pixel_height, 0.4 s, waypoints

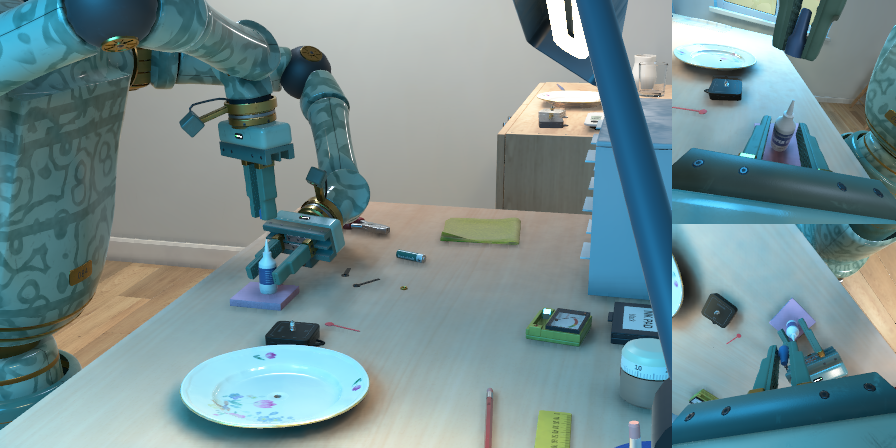R -106 340 1265, 7 100 1, -62 4 78, 15. L -106 437 1283, -53 31 -79, -83 0 55, 36. Camera 477, -1 28 96, 100 2 0

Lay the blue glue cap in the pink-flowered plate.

R264214144504520475485 L274263046500500500510
